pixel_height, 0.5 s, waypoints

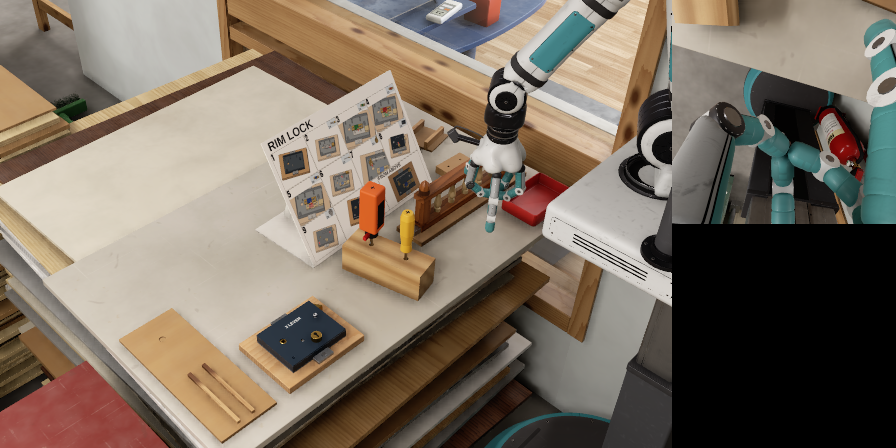R 317 1084 1380, 0 100 2, 99 -1 11, 3, tips 0 -8 132, 92 -30 144, 7 8 132, -6 7 132, -91 -29 145. Base. Camera 1303, 0 64 77, 100 0 0

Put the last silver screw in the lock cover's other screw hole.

R462237214498475500497t500501499i498500500m496497496r503498498l500500500 B500500500
